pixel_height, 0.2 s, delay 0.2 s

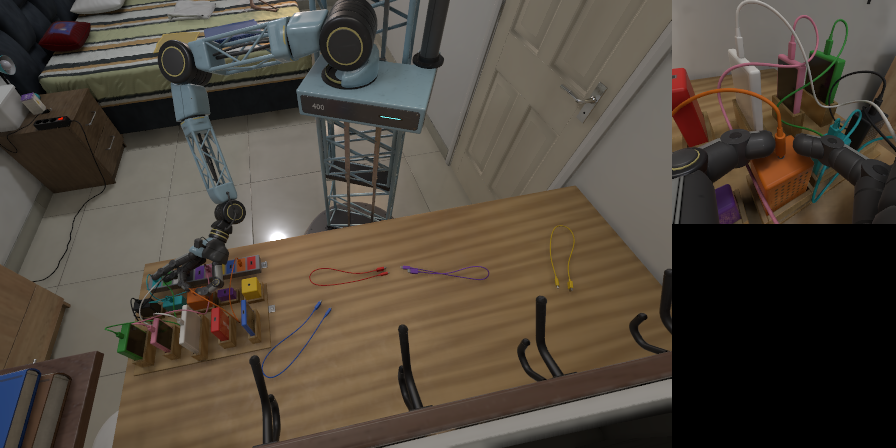R -482 906 405, -33 26 -91, -94 0 34, 17, tips 0 -21 158, 30 119 161, 0 19 160, -30 124 157. Camera 1016, -3 81 58, 100 4 0

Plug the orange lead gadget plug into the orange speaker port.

R191292112511500496499t500500500i500505495m500500500r500502497
